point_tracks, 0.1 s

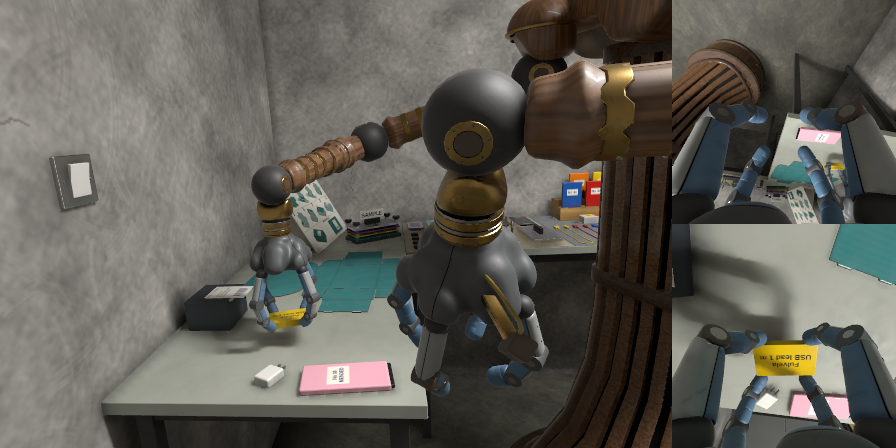R -103 195 908, 10 97 21, 77 6 -63, 76, tips 0 -47 179, 49 0 178, -1 49 178, -51 1 179. L 143 152 487, 12 82 56, -61 51 -61, 70, tips 0 45 179, 45 0 179, 0 -45 179, -45 0 179. Base. Camera 1236, -8 -97 -21
0: (280.7, 260.1, 0.882)
1: (272.6, 308.4, 0.938)
2: (303.5, 317.1, 0.877)
3: (0.000, -0.047, 0.179)
4: (0.049, 0.000, 0.178)
5: (-0.001, 0.049, 0.178)
6: (-0.051, 0.001, 0.179)
10: (462.6, 276.1, 0.420)
11: (439.6, 380.9, 0.460)
12: (473.0, 327.5, 0.514)
13: (0.000, 0.045, 0.179)
14: (0.045, 0.000, 0.179)
15: (0.000, -0.045, 0.179)
16: (-0.045, 0.000, 0.179)
base: (0.000, 0.000, 0.000)

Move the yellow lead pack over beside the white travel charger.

0: (256.5, 266.2, 0.863)
1: (251.0, 315.8, 0.914)
2: (276.3, 324.1, 0.863)
3: (0.000, -0.041, 0.177)
4: (0.043, 0.002, 0.177)
5: (0.001, 0.042, 0.177)
6: (-0.043, -0.002, 0.177)
10: (462.6, 276.6, 0.420)
11: (439.4, 381.4, 0.460)
12: (473.1, 327.6, 0.515)
14: (0.045, 0.000, 0.178)
